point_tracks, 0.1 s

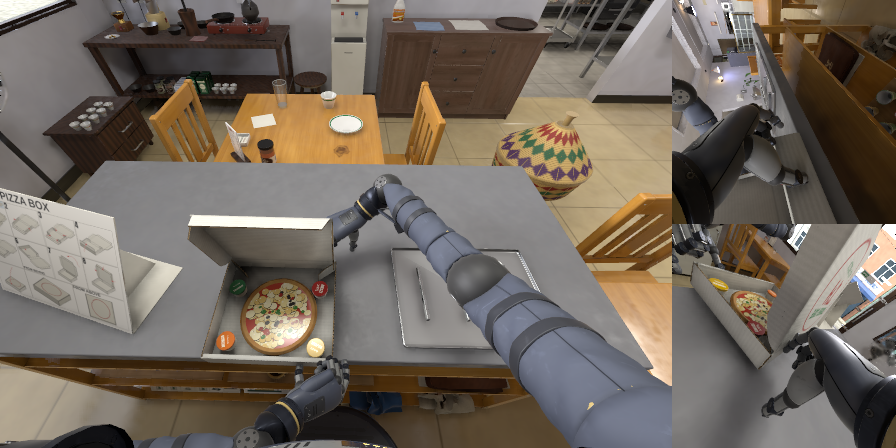R -5 78 739, -24 70 67, -87 16 -48, 63, tips 15 -12 123, 17 89 126, 6 44 74, -10 40 66, -21 39 59. L -27 305 587, -4 -20 98, -100 4 -3, 57, tips 21 4 124, 15 -92 125, 6 -43 74, -10 -40 66, -21 -39 59. Base. Camera 679, 0 -64 -77
0: (345.0, 220.4, 0.659)
1: (346.3, 248.5, 0.759)
2: (319.6, 255.0, 0.720)
3: (0.015, -0.012, 0.123)
4: (0.017, 0.089, 0.126)
5: (0.006, 0.044, 0.074)
6: (-0.010, 0.040, 0.066)
7: (-0.021, 0.039, 0.059)
10: (322.1, 414.5, 0.470)
11: (304.5, 365.9, 0.586)
12: (340.3, 363.8, 0.588)
13: (0.021, 0.004, 0.124)
14: (0.015, -0.092, 0.125)
15: (0.006, -0.043, 0.074)
16: (-0.010, -0.040, 0.066)
17: (-0.021, -0.039, 0.059)
base: (0.000, 0.000, 0.000)

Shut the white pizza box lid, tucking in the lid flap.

0: (342.9, 225.9, 0.661)
1: (346.5, 253.0, 0.764)
2: (316.2, 261.7, 0.716)
4: (0.029, 0.114, 0.120)
7: (-0.021, 0.039, 0.060)
10: (321.0, 406.3, 0.477)
11: (310.0, 357.5, 0.594)
12: (337.2, 357.3, 0.594)
13: (-0.003, -0.025, 0.122)
